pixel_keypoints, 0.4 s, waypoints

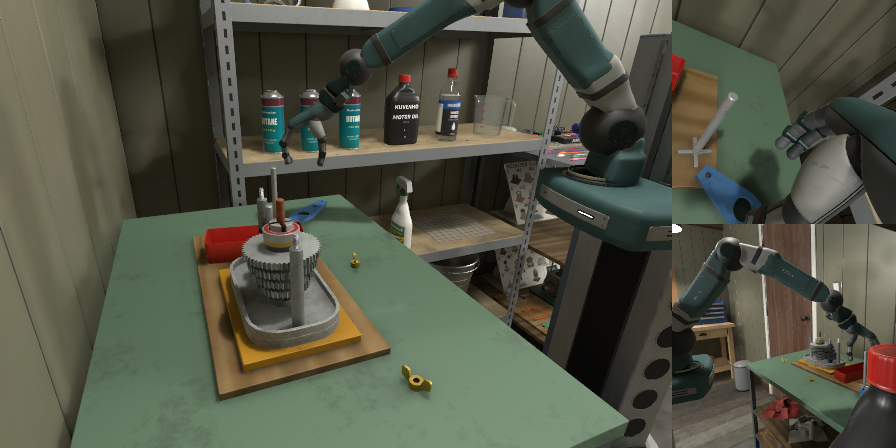R -75 -154 958, -3 94 34, -97 -11 24, 63, tips 15 8 124, 24 86 126, 6 86 126. Camera 1176, 1 -92 -38

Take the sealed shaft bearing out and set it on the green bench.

R460312327480404346442404326t500500500i500500500m500501500
